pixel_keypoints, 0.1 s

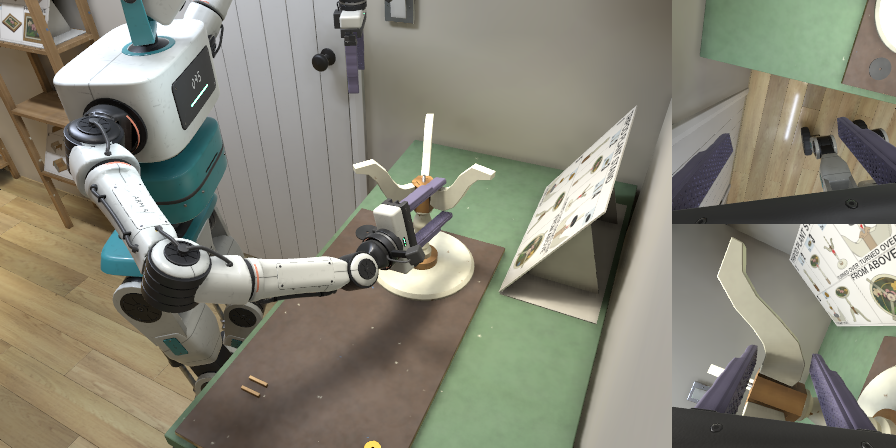R 206 -47 1064, 67 -49 56, 25 86 45, 64. L 52 -366 1344, 8 78 62, -14 63 -77, 128. Base. Camera 1652, -8 -78 -62

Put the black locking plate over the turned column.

R563513492596437492603495493 B500500500
